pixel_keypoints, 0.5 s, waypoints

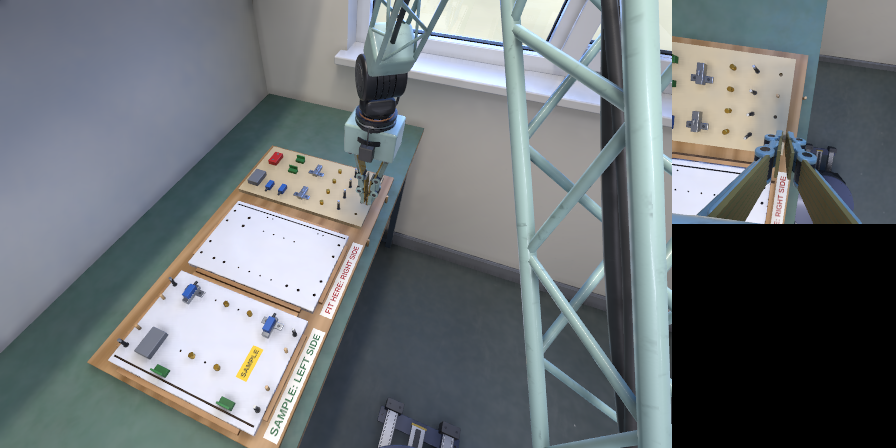R 88 -81 896, 1 61 79, 93 30 -24, 6. Camera 750, 0 -63 -78

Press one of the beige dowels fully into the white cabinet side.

R495486355492532368499535370
